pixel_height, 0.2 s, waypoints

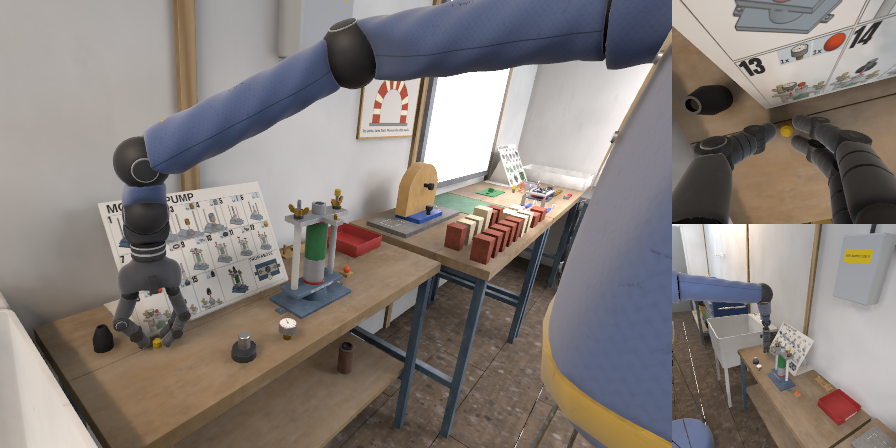R -327 500 654, 0 100 -1, 85 1 52, 19, tips 0 -22 177, 15 20 178, -15 20 178. Base. Camera 528, 3 33 94, 100 -9 0

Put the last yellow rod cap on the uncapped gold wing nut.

R154336024500500500501t500500500i500500500m500500500 B500500500
